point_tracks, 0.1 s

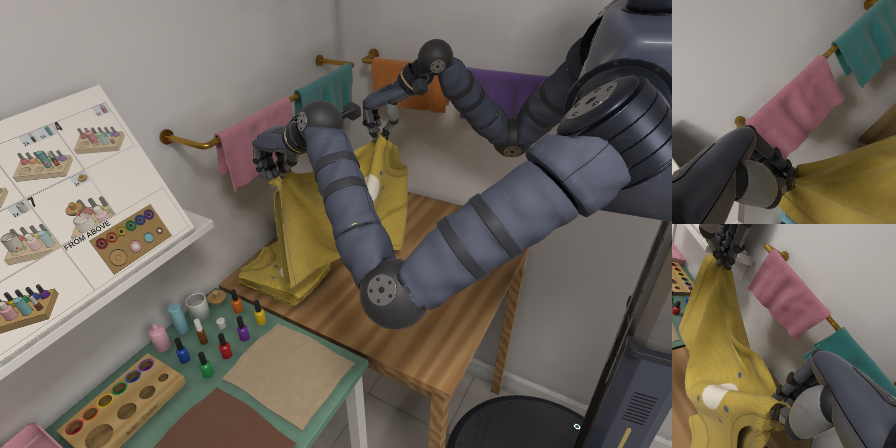R 96 -209 1115, -4 77 64, -97 -17 14, 0, tips 16 33 123, 21 47 125, 4 44 124, -13 47 121, -28 49 109. L -115 -111 963, -15 65 75, 67 62 -40, 0, tips 14 -40 124, 22 -50 126, 4 -48 126, -12 -47 122, -27 -49 110. Base. Camera 858, -8 -81 -58
0: (380.6, 86.9, 1.038)
1: (379.6, 135.7, 1.113)
2: (371.3, 134.5, 1.116)
3: (0.016, 0.033, 0.123)
4: (0.021, 0.047, 0.125)
5: (0.004, 0.044, 0.124)
6: (-0.013, 0.047, 0.121)
7: (-0.028, 0.049, 0.109)
10: (283.1, 122.0, 0.874)
11: (282.2, 172.0, 0.959)
12: (276.1, 166.4, 0.967)
13: (0.014, -0.040, 0.124)
14: (0.022, -0.050, 0.126)
15: (0.004, -0.048, 0.126)
16: (-0.012, -0.047, 0.122)
17: (-0.027, -0.049, 0.110)
base: (0.000, 0.000, 0.000)

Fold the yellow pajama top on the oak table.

0: (377.0, 81.7, 1.049)
1: (375.4, 130.3, 1.124)
2: (367.2, 128.9, 1.127)
3: (0.021, 0.071, 0.103)
4: (0.018, 0.025, 0.112)
5: (0.005, 0.035, 0.119)
7: (-0.027, 0.049, 0.109)
10: (284.0, 119.3, 0.873)
11: (281.6, 169.4, 0.959)
12: (275.2, 163.8, 0.966)
13: (0.021, -0.079, 0.100)
14: (0.017, -0.024, 0.112)
15: (0.005, -0.035, 0.118)
17: (-0.028, -0.049, 0.110)
